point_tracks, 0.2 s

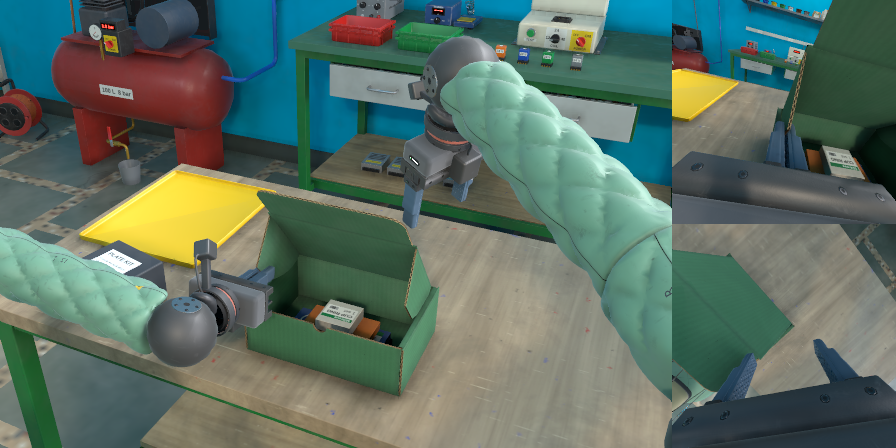R 136 -27 950, -4 69 73, 80 -41 43, 80. L -109 76 1065, 41 -29 86, 91 21 -36, 2. Base. Camera 707, 1 -87 -49
0: (448.9, 134.5, 0.862)
1: (406.9, 218.0, 0.928)
2: (461.1, 188.8, 0.971)
10: (220.0, 303.5, 0.961)
11: (269.7, 274.3, 1.061)
12: (257.1, 270.9, 1.069)
base: (0.000, 0.000, 0.000)

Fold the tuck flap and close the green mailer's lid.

0: (409.9, 116.3, 0.896)
1: (383.0, 210.9, 0.931)
2: (418.9, 179.8, 0.999)
10: (220.1, 303.4, 0.962)
11: (269.2, 274.7, 1.062)
12: (257.5, 271.6, 1.070)
